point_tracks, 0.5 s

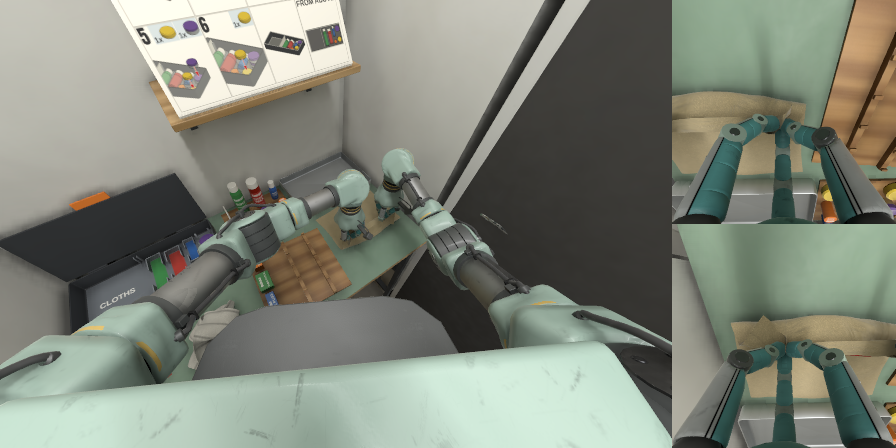R 172 -32 842, 0 58 82, -100 5 -4, 1, tips 0 -6 147, 8 6 145, -8 5 147. L 42 40 793, 0 57 82, -45 73 -51, 0, tips 0 4 147, 11 -8 147, -5 -5 147. Base. Head -5 55. Camera 1532, 0 -57 -82
0: (389.1, 191.4, 0.743)
1: (385.5, 214.1, 0.842)
2: (379.8, 214.4, 0.841)
3: (0.000, -0.006, 0.147)
4: (0.008, 0.006, 0.145)
5: (-0.008, 0.005, 0.147)
10: (348.9, 213.2, 0.694)
11: (346.1, 236.9, 0.787)
12: (348.6, 232.4, 0.798)
13: (0.000, 0.004, 0.147)
14: (0.011, -0.008, 0.147)
15: (-0.005, -0.005, 0.147)
base: (0.000, 0.000, 0.000)
head: (-0.087, 0.959)

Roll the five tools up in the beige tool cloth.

0: (388.4, 190.6, 0.747)
1: (387.9, 213.1, 0.846)
2: (376.5, 213.6, 0.845)
3: (0.000, 0.016, 0.132)
4: (-0.016, -0.009, 0.127)
5: (0.019, -0.011, 0.125)
10: (347.7, 212.3, 0.698)
11: (343.5, 238.7, 0.785)
12: (348.9, 229.0, 0.807)
13: (0.000, -0.018, 0.132)
14: (-0.016, 0.009, 0.127)
15: (0.021, 0.012, 0.125)
